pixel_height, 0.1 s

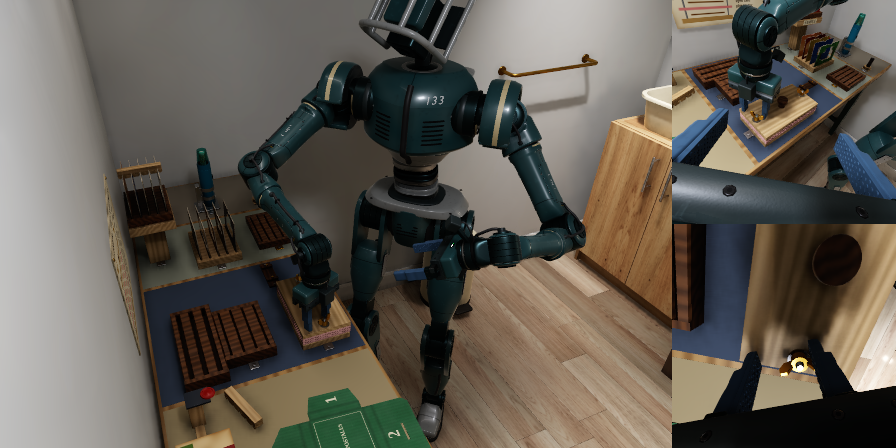R -53 909 967, 0 100 0, 67 0 74, 50. L 157 716 942, -82 42 38, 44 6 89, 110. Base. Camera 980, 0 55 84, 100 1 0

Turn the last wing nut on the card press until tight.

R323323071500508500501 L409260264 B500500500
